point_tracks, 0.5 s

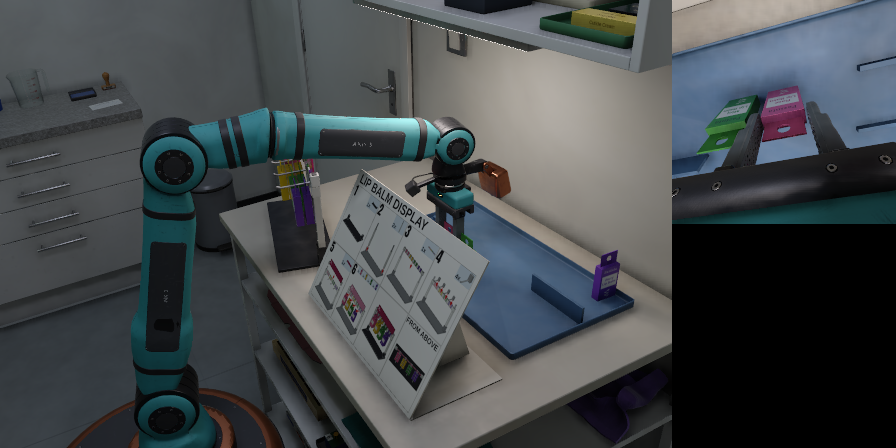R 253 24 1401, 9 87 49, -44 -41 80, 50. Base. Camera 809, -8 -87 -49
0: (448.7, 185.5, 1.342)
1: (457.9, 240.7, 1.372)
2: (439.5, 227.4, 1.429)
base: (0.000, 0.000, 0.000)

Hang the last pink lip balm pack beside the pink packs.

0: (449.5, 181.9, 1.343)
1: (457.5, 236.6, 1.376)
2: (441.1, 224.4, 1.428)
